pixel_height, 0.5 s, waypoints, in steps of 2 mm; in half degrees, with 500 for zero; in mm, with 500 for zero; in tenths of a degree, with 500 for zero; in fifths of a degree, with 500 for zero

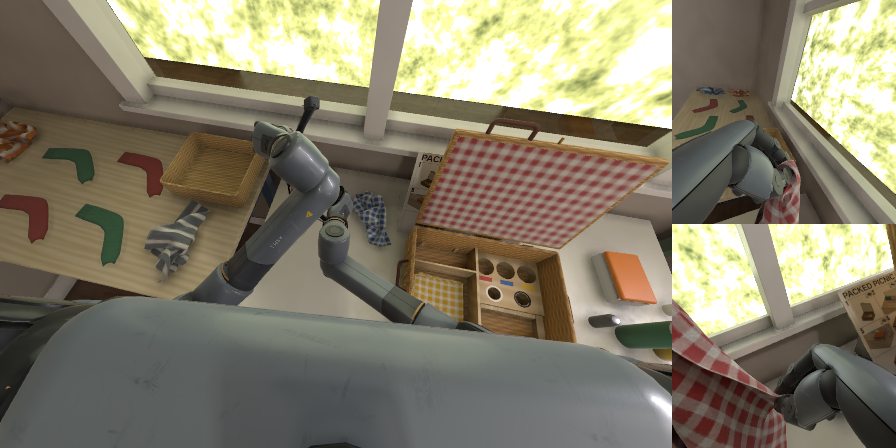R -31 642 421, -51 60 61, 76 -1 65, 0, tips 17 43 122, 24 54 124, 6 50 122, -14 42 56. L -117 421 449, 21 66 72, 96 1 -29, 0, tips 17 -48 120, 24 -58 125, 6 -48 122, -14 -43 56. Base. Head 6 63. Camera 1602, 0 89 46, 100 0 0

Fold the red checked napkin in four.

R329198486494482494500t504527486i499483492m500489493r500500501 L280138588494534502500t504477487i498520492m500510494r500500501 B500500500 E496499
